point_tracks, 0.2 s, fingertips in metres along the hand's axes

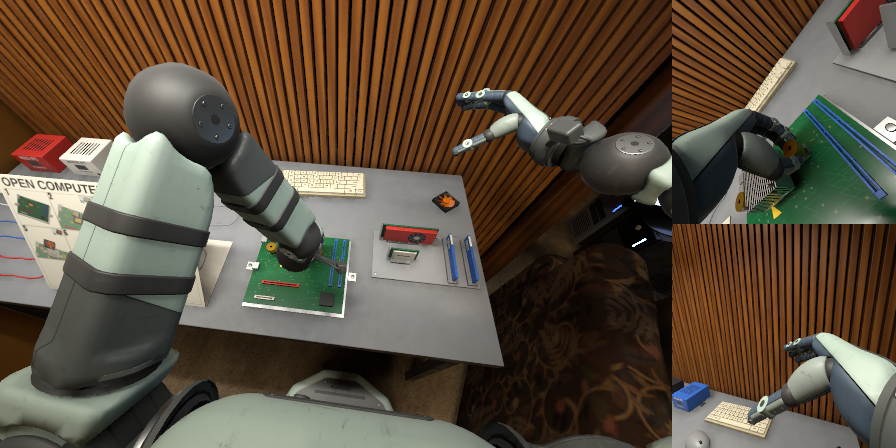R 204 -164 427, -79 0 62, 19 -95 25, 81, tips 13 -10 103, 18 89 104, 3 90 105, -11 90 102. L -49 70 677, 1 55 83, -9 83 -55, 16, tips 12 -23 104, 21 -53 106, 5 -51 105, -8 -36 47. Base. Head 7 54. Camera 650, 0 -58 -81
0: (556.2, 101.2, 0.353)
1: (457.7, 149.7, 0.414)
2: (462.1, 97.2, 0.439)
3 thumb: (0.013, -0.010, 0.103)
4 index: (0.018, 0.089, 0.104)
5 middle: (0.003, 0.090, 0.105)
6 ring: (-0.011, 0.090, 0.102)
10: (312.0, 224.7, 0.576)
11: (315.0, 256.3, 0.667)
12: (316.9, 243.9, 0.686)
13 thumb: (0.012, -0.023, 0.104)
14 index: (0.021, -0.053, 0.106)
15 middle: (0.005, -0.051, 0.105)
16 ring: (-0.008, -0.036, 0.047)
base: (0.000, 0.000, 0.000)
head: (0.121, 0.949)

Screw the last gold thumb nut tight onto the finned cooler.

0: (555.7, 101.0, 0.353)
1: (457.3, 149.5, 0.414)
2: (461.7, 97.1, 0.440)
10: (312.1, 225.1, 0.577)
11: (315.3, 254.1, 0.672)
12: (316.6, 246.8, 0.683)
13 thumb: (0.014, -0.039, 0.099)
14 index: (0.019, -0.043, 0.103)
15 middle: (0.005, -0.046, 0.103)
